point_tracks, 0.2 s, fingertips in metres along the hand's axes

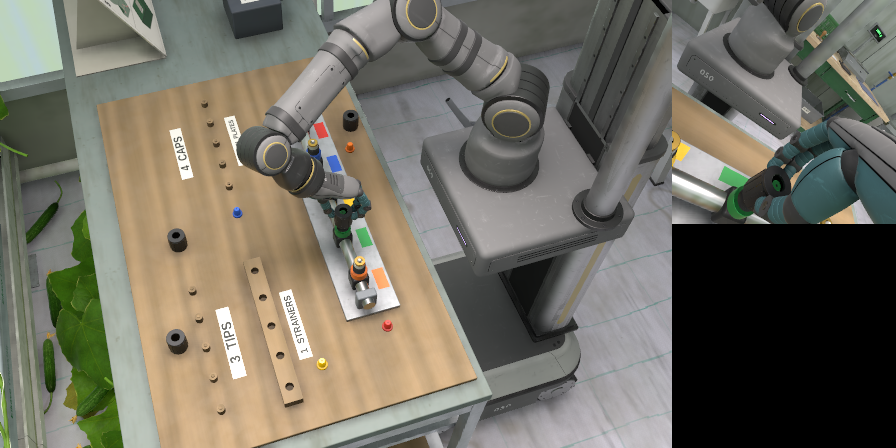R 14 -20 1253, 7 55 83, 100 -6 -4, 23, tips 13 19 105, 21 55 106, 5 55 105. Base. Camera 1135, 0 -57 -82
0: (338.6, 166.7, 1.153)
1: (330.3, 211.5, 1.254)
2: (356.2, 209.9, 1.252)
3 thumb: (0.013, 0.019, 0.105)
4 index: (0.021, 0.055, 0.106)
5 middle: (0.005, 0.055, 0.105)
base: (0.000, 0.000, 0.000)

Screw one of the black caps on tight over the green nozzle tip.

0: (338.6, 168.9, 1.156)
1: (334.1, 213.0, 1.257)
2: (351.1, 212.0, 1.256)
3 thumb: (0.014, 0.032, 0.102)
4 index: (0.019, 0.047, 0.104)
5 middle: (0.005, 0.052, 0.103)
